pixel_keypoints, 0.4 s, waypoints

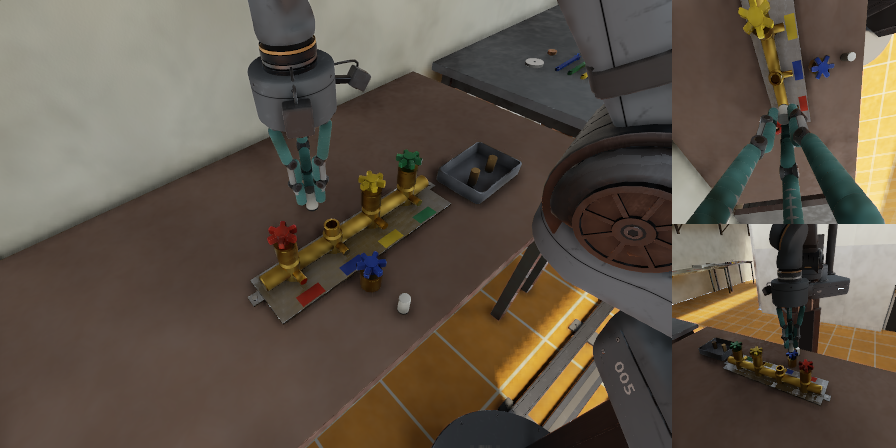R -41 -51 544, 6 67 74, 93 24 -29, 18. Base. Camera 552, -6 -67 -74

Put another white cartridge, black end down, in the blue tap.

R486384637487467611497471622 B500500500
